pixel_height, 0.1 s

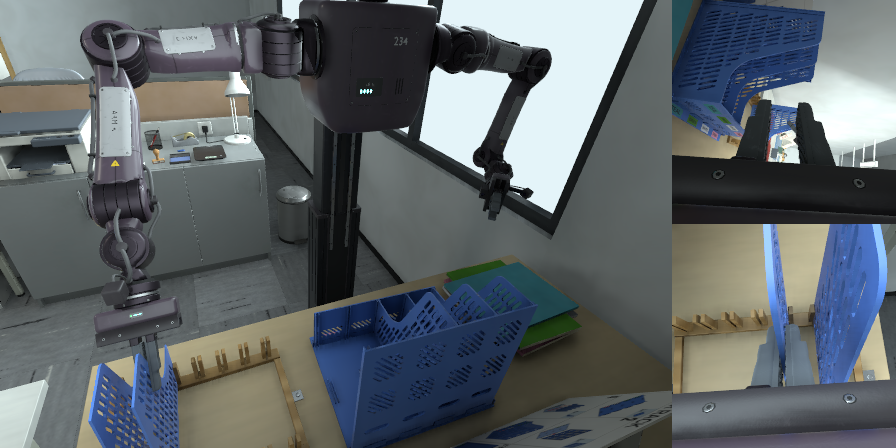R -263 499 325, 25 77 -59, -92 0 -38, 3. L 455 461 835, -39 14 -91, -6 -99 -13, 20. Base. Camera 728, 2 53 85, 100 -4 0

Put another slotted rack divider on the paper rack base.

R149380234500500500498 L493211267 B500500500
